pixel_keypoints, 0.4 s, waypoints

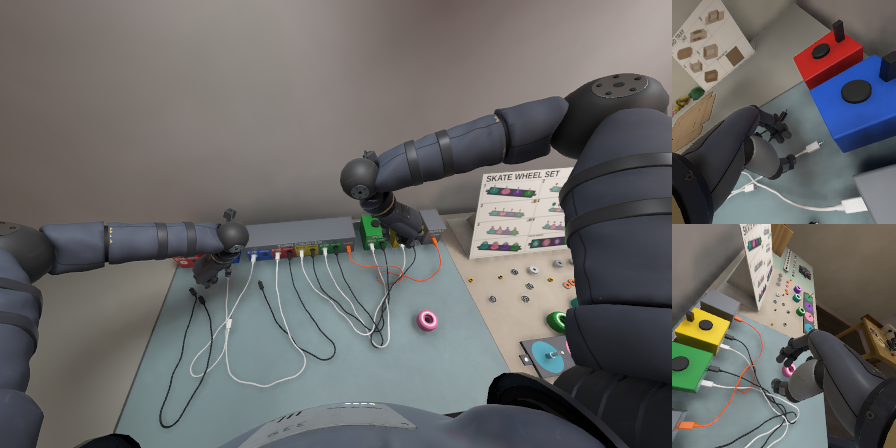R 151 33 558, 1 60 80, 99 8 -7, 25, tips 15 27 125, 24 67 125, 6 67 125, -10 41 66, -22 40 59. L -352 157 681, -1 60 80, 97 -19 15, 25, tips 14 -27 124, 23 -67 125, 7 -67 125, -10 -40 66, -21 -39 60. Base. Head -7 50. Camera 681, 0 -64 -77

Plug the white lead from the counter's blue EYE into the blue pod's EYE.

R571471500549517501570519500t500500500i500501500r500500500l500500500 L374548561399569559381576556t500500500i500500500m500500500r500499500 B500500500
